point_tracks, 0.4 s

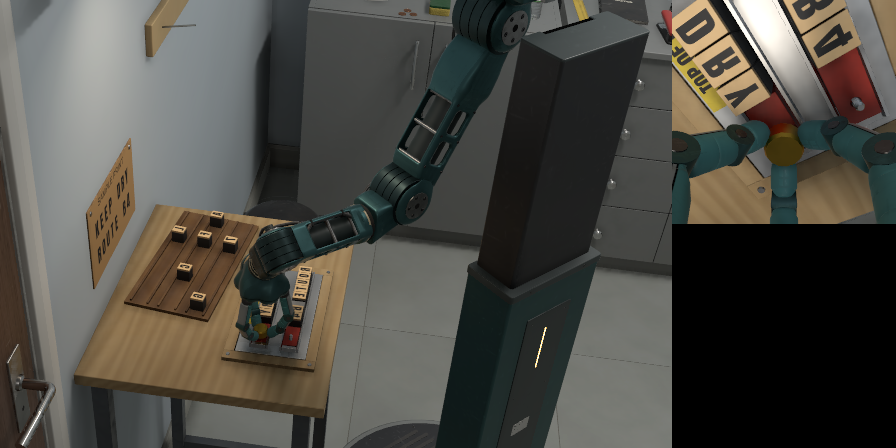R -139 192 1778, -7 81 58, 39 56 -73, 21, tips 0 -20 151, 17 10 152, -15 9 151. Base. Camera 1239, 7 -81 -58
0: (261.3, 276.7, 1.708)
1: (255.6, 320.5, 1.793)
2: (263.2, 334.9, 1.763)
3: (0.000, -0.020, 0.151)
4: (0.017, 0.010, 0.152)
5: (-0.015, 0.009, 0.151)
base: (0.000, 0.000, 0.000)

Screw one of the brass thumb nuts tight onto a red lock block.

0: (261.8, 276.0, 1.707)
1: (252.3, 320.2, 1.790)
2: (267.6, 333.9, 1.763)
3: (0.000, -0.022, 0.152)
4: (0.020, 0.011, 0.152)
5: (-0.018, 0.010, 0.151)
